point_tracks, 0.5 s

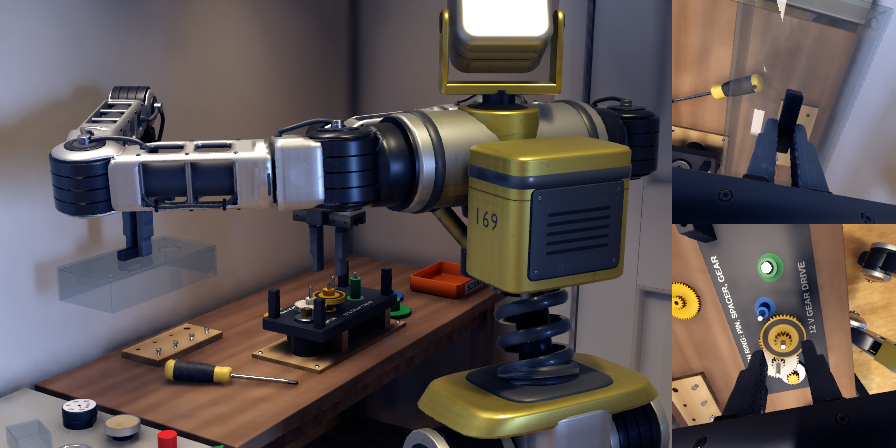R -11 68 1679, 1 97 24, 84 12 -53, 34. L -294 34 1541, 0 97 24, -84 -13 53, 13. Base. Camera 600, 0 -97 -24
0: (327.9, 192.3, 1.650)
1: (314.8, 262.1, 1.693)
2: (342.3, 266.9, 1.665)
10: (134.2, 166.6, 1.513)
11: (129.9, 244.1, 1.550)
12: (146.3, 247.3, 1.532)
base: (0.000, 0.000, 0.000)

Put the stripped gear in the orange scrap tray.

0: (327.9, 202.0, 1.655)
1: (314.7, 271.4, 1.697)
2: (342.1, 276.4, 1.669)
10: (134.5, 166.2, 1.513)
11: (133.4, 244.3, 1.546)
12: (143.2, 246.2, 1.536)
